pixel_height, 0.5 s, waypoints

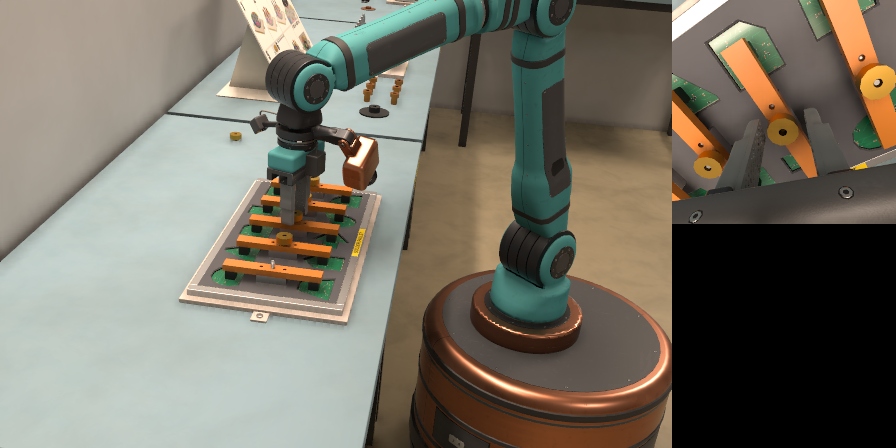R -35 588 1222, 0 100 0, 44 0 90, 36. Camera 647, 3 44 90, 100 -6 0

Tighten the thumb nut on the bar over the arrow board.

R294211059500397500500
